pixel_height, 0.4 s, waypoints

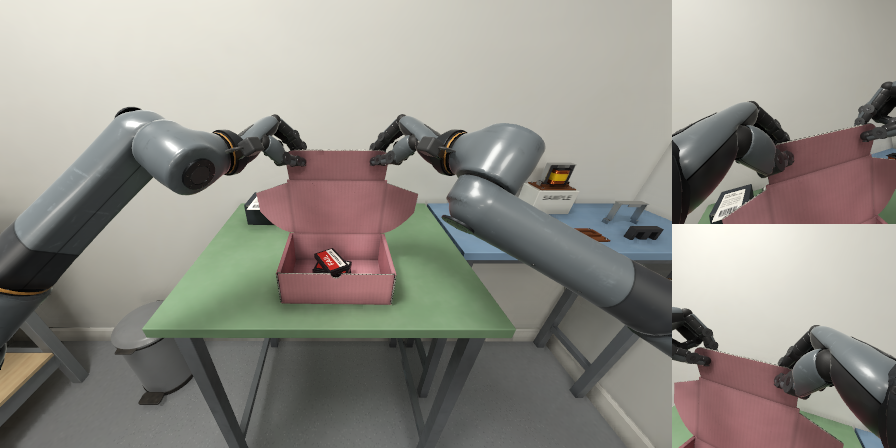R 78 126 486, -60 60 53, 2 -65 76, 0, tips 17 39 123, 24 55 126, 6 52 125, -13 40 60. L -70 127 490, 60 60 53, 2 65 -76, 0, tips 17 -38 122, 24 -54 124, 6 -51 124, -13 -40 62. Base. Head 0 30. Camera 416, 0 50 87, 100 0 0

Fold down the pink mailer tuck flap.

R375170265530503499500t501517493i499485494m500492496r500502496 L300166269529497501500t502486494i499507497m500508496r500499495 B500500500 E497502
